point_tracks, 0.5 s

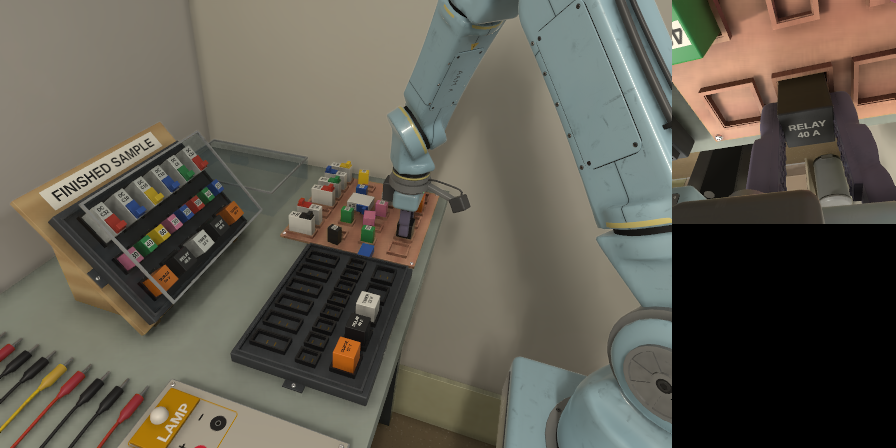R 125 7 813, -1 82 57, 35 -53 77, 27. Base. Camera 1351, 1 -82 -57
0: (410.5, 168.3, 0.745)
1: (400.5, 234.0, 0.795)
2: (406.5, 220.2, 0.831)
base: (0.000, 0.000, 0.000)

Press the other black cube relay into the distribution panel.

0: (405.4, 164.0, 0.690)
1: (395.7, 233.2, 0.744)
2: (401.0, 221.5, 0.773)
